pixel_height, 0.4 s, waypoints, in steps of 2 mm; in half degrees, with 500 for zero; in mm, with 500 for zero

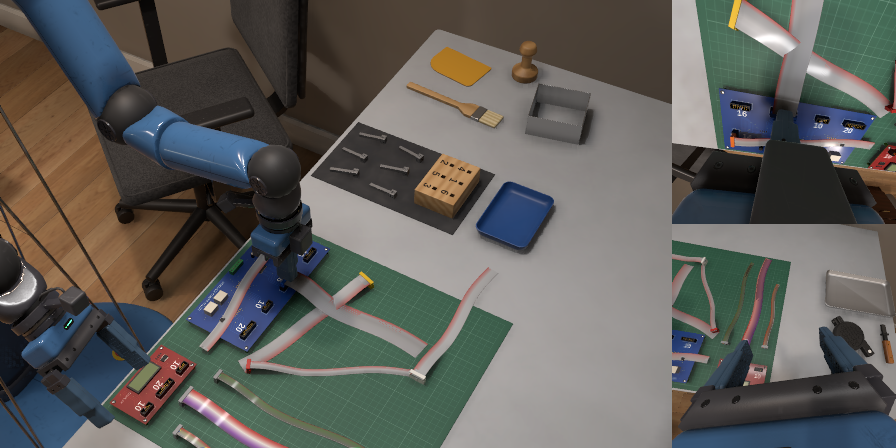R -313 979 614, 63 71 -33, -26 -20 -94, 94. L -118 1106 905, 0 100 0, -53 0 -85, 0. Camera 1946, -3 74 67, 100 4 0

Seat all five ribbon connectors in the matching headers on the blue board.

R121388483500500500500 L286269422500500501501
